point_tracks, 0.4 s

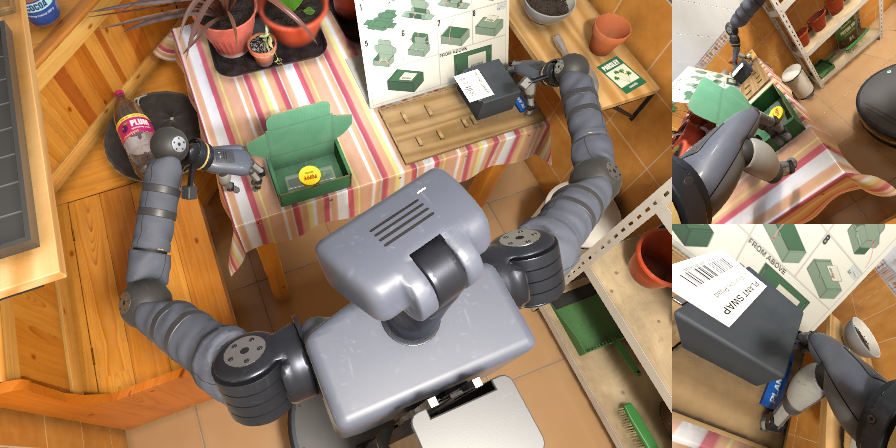R 490 -351 1384, 0 44 90, -34 -85 41, 96, tips 15 -19 119, 21 113 119, 4 114 121, -13 115 117, -28 112 97. L -211 -87 1183, 7 41 91, -97 24 -4, 28, tips 15 -26 124, 23 -68 126, 6 -68 125, -10 -41 66, -22 -39 59. Base. Camera 1880, 0 -43 -90
0: (531.1, 61.4, 1.276)
1: (526.4, 109.6, 1.360)
2: (505.7, 77.8, 1.407)
3: (0.015, -0.019, 0.119)
4: (0.021, 0.113, 0.119)
5: (0.004, 0.114, 0.121)
6: (-0.013, 0.115, 0.117)
7: (-0.028, 0.112, 0.097)
10: (231.0, 158.2, 1.074)
11: (234.0, 188.1, 1.182)
12: (254.1, 183.1, 1.184)
13: (0.015, -0.026, 0.124)
14: (0.023, -0.068, 0.126)
15: (0.006, -0.068, 0.125)
16: (-0.010, -0.041, 0.066)
17: (-0.022, -0.039, 0.059)
base: (0.000, 0.000, 0.000)

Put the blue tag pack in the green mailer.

0: (530.6, 62.4, 1.279)
1: (526.0, 110.3, 1.363)
2: (505.3, 78.6, 1.410)
3: (0.015, -0.013, 0.122)
4: (0.021, 0.107, 0.123)
5: (0.004, 0.106, 0.124)
6: (-0.013, 0.107, 0.120)
7: (-0.028, 0.100, 0.105)
10: (230.9, 158.3, 1.074)
11: (233.9, 188.1, 1.182)
12: (254.0, 183.2, 1.184)
13: (0.016, -0.026, 0.124)
16: (-0.010, -0.041, 0.065)
17: (-0.021, -0.038, 0.059)
